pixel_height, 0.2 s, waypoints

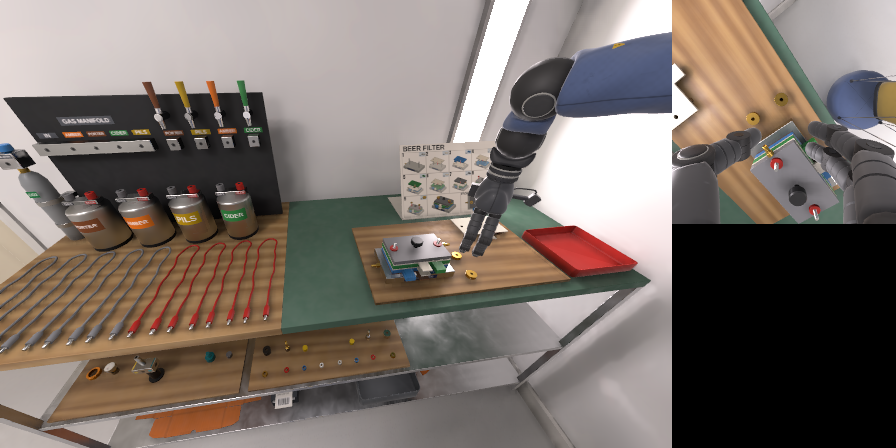R 365 390 463, 0 100 0, -51 0 -86, 59, tips 0 -41 176, 15 40 178, -15 40 178. Base. Camera 540, 0 59 81, 100 0 0

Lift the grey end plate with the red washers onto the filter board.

R463237150500546500499t500500500i500500500m500500500 B500500500
